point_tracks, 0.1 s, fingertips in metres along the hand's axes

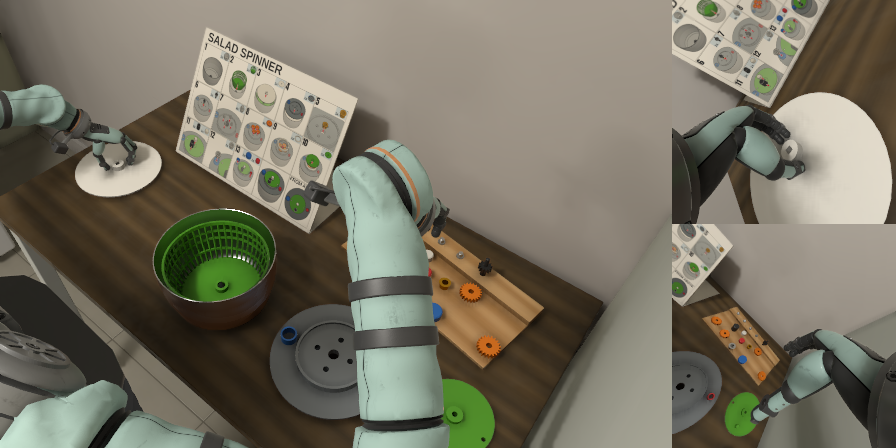R 88 31 681, -3 68 73, 64 -55 53, 81, tips 13 -10 103, 18 89 104, 3 90 105. L -499 -139 1272, -3 68 73, -89 31 -33, 37, tips 13 -15 104, 18 -64 105, 3 -64 105. Base. Camera 878, 3 -68 -74
0: (421.0, 175.5, 0.593)
1: (382.2, 272.6, 0.654)
2: (429.5, 225.5, 0.708)
3 thumb: (0.013, -0.010, 0.103)
4 index: (0.018, 0.089, 0.104)
5 middle: (0.003, 0.090, 0.105)
10: (102.4, 119.2, 1.184)
11: (104.2, 165.6, 1.263)
12: (129.6, 158.7, 1.281)
13 thumb: (0.013, -0.015, 0.104)
14 index: (0.018, -0.064, 0.105)
15 middle: (0.003, -0.064, 0.105)
base: (0.000, 0.000, 0.000)

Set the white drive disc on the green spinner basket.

0: (420.9, 175.7, 0.593)
1: (382.1, 272.8, 0.654)
2: (429.5, 225.6, 0.708)
10: (102.2, 119.0, 1.184)
11: (105.1, 165.1, 1.263)
12: (128.4, 158.8, 1.280)
13 thumb: (0.013, -0.019, 0.104)
14 index: (0.018, -0.061, 0.105)
15 middle: (0.003, -0.061, 0.105)
